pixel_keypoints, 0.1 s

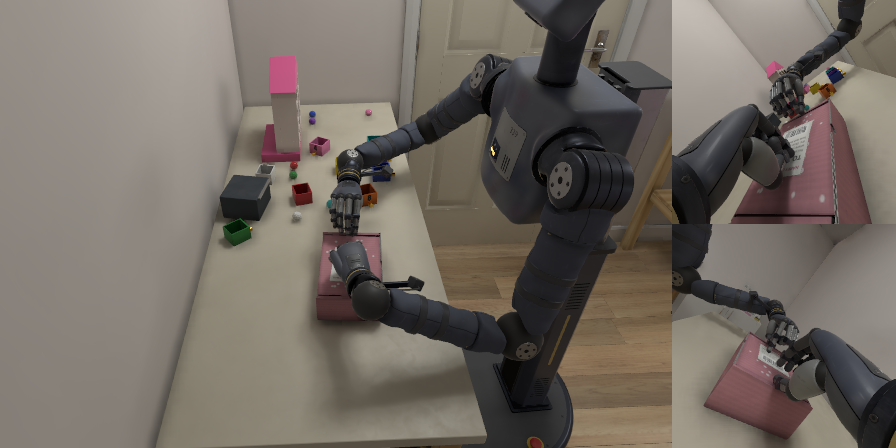R 42 16 1208, -3 99 -10, -6 -10 -99, 12, tips 15 35 124, 21 62 126, 4 62 125, -13 62 122, -28 64 110. L 35 96 1119, -12 28 95, 19 95 -26, 0, tips 21 -43 80, 19 -36 119, 6 -44 74, -10 -40 67, -22 -38 60. Base. Camera 849, -2 -79 -62

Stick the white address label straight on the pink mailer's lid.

R517440502516512508516510496t499485503i500500500m500500500r500500500 L522537516515561515513550515t501499500i499499501m500500500r500500500l500500500 B500500500
